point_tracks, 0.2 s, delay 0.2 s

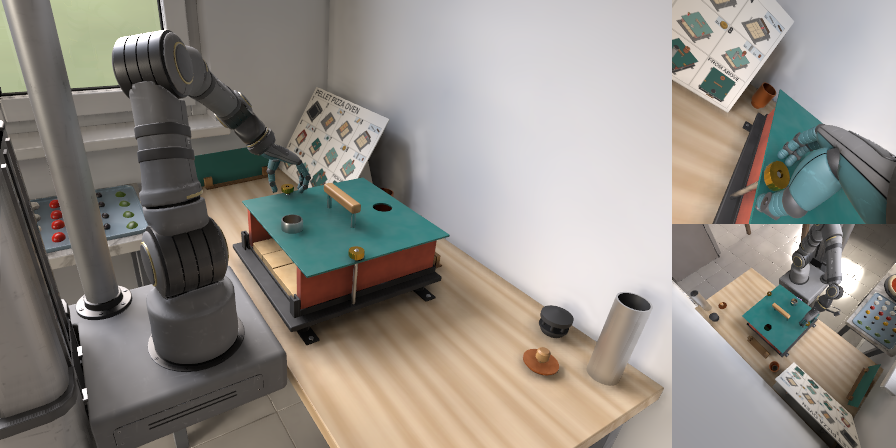R -112 -85 1063, -2 87 50, 99 -7 15, 46, tips 13 10 104, 18 68 106, 3 69 106. Base. Camera 601, 4 -88 -48
0: (284.7, 136.5, 1.003)
1: (272.4, 187.0, 1.058)
2: (300.9, 185.4, 1.068)
3: (0.013, 0.010, 0.104)
4: (0.018, 0.068, 0.106)
5: (0.003, 0.069, 0.106)
base: (0.000, 0.000, 0.000)

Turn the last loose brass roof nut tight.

0: (285.4, 134.7, 1.003)
1: (271.9, 185.4, 1.056)
2: (300.5, 184.4, 1.066)
